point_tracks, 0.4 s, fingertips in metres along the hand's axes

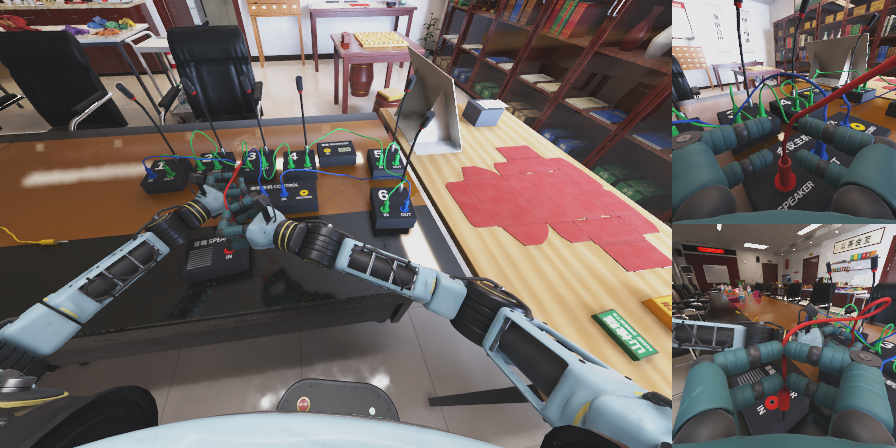R -229 -18 471, -92 -27 27, 38 -71 59, 0, tips 19 -8 109, 19 8 109, -19 8 109, -19 -8 109. L -269 -125 639, 49 -64 59, 87 40 -29, 22, tips 19 20 109, 19 -19 109, -19 -19 109, -19 19 109. Base. Head 4 50. Camera 510, 0 -64 -77
0: (274.5, 230.5, 0.438)
1: (222.6, 217.9, 0.465)
2: (229.0, 211.3, 0.476)
3 thumb: (0.019, -0.008, 0.109)
4 index: (0.019, 0.008, 0.109)
5 middle: (-0.019, 0.008, 0.109)
6 ring: (-0.019, -0.008, 0.109)
10: (205.7, 204.1, 0.568)
11: (246.2, 181.7, 0.633)
12: (235.1, 176.6, 0.645)
13 thumb: (0.019, 0.020, 0.109)
14 index: (0.019, -0.019, 0.109)
15 middle: (-0.019, -0.019, 0.109)
16 ring: (-0.019, 0.019, 0.109)
base: (0.000, 0.000, 0.000)
head: (0.070, 0.873)

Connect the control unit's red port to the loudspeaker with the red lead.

0: (268.6, 230.7, 0.446)
1: (217.8, 218.2, 0.472)
2: (224.2, 211.8, 0.484)
3 thumb: (0.019, -0.003, 0.106)
4 index: (0.019, 0.002, 0.105)
5 middle: (-0.019, 0.003, 0.106)
6 ring: (-0.019, -0.003, 0.106)
10: (198.4, 208.1, 0.554)
11: (240.6, 184.6, 0.618)
12: (228.9, 179.4, 0.632)
13 thumb: (0.019, 0.021, 0.109)
14 index: (0.019, -0.020, 0.109)
15 middle: (-0.019, -0.021, 0.109)
16 ring: (-0.019, 0.020, 0.109)
head: (0.073, 0.873)
